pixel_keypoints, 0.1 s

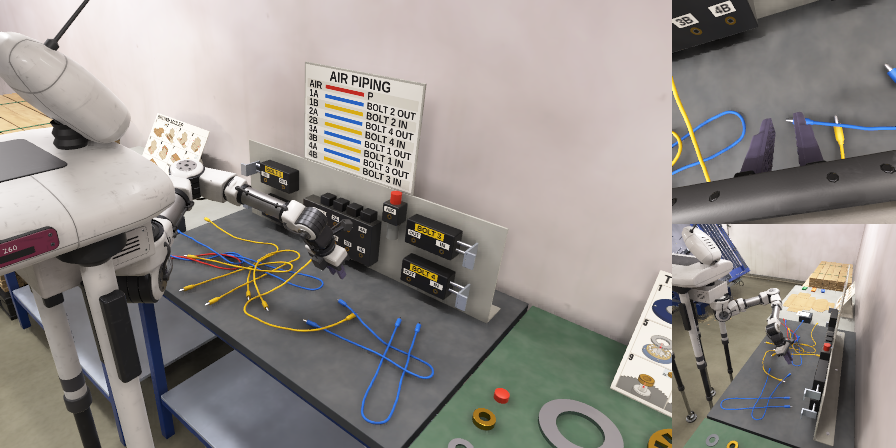R 5 135 1372, 29 61 73, 74 34 -58, 23. Base. Camera 1705, 4 -89 -46

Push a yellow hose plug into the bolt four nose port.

R491553462499586465510594464 B500500500
